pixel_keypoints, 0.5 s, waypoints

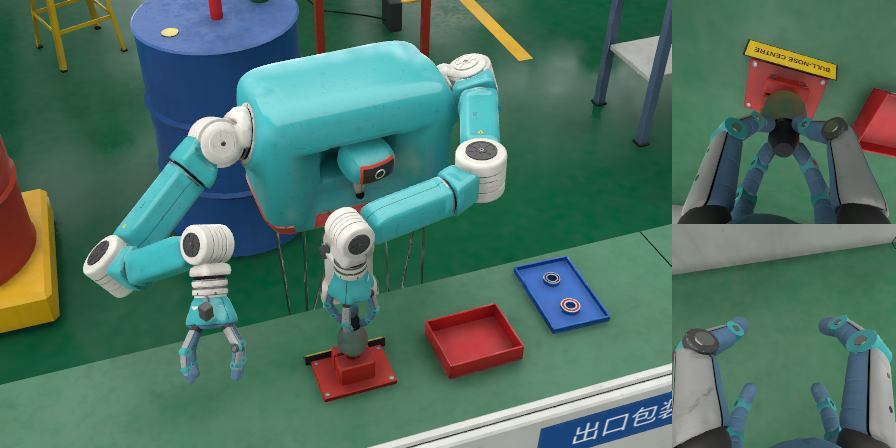R -202 247 1394, 7 100 -4, -74 8 67, 89, tips 0 -51 123, 51 0 123, 0 51 123, -51 0 123. L 30 179 1571, 3 77 64, 23 -63 74, 28, tips 0 20 124, 21 0 124, 0 -21 124, -21 0 124. Base. Camera 1304, -4 -77 -64

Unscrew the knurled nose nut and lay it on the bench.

R375612500402721499358717501t500500500i500500500m500500500r500500500 L514571500516632496513648505t500464474i457500461m500543462r543500462
